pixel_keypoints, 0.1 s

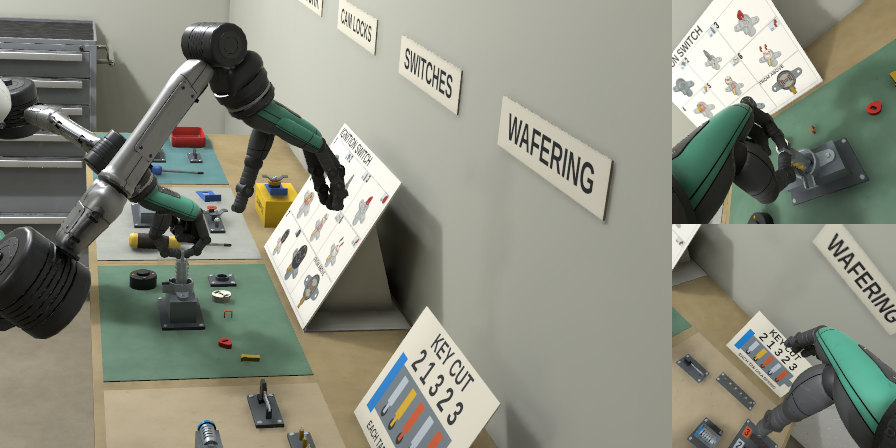R -63 -29 1375, -7 95 31, 90 -8 43, 96, tips 15 -12 123, 21 106 124, 4 106 125, -13 107 122, -28 104 102. L -257 60 1896, 3 94 35, -95 14 -28, 0, tips 18 -37 106, 19 -53 108, 6 -45 64, -10 -41 57, -22 -41 52. Base. Camera 762, 7 -95 -31

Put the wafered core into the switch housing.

L340455501342555502354553502t501497499i501503498m500500500r500500500l500500500 B500500500
